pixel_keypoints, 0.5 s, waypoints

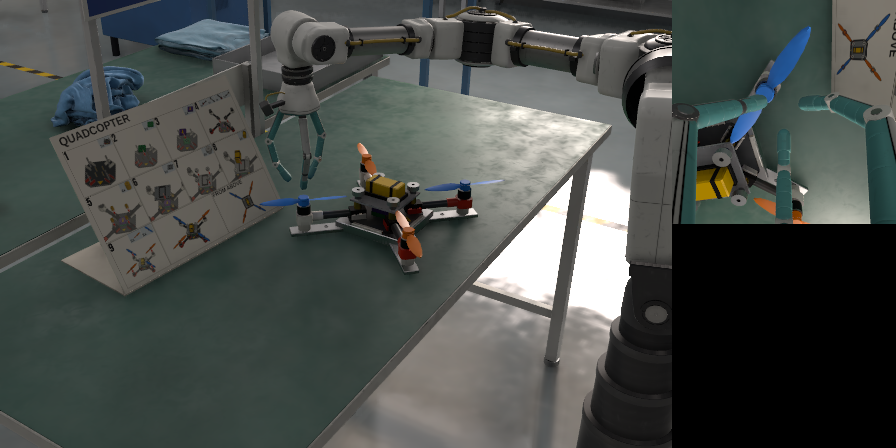R -72 -94 1618, 0 87 49, -27 -47 84, 38, tips 0 -27 201, 21 12 200, -21 12 200. Base. Camera 817, 0 -87 -49

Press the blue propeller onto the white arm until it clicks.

R462339497467432495460412499t500497499i504502500m496503500 B500500500
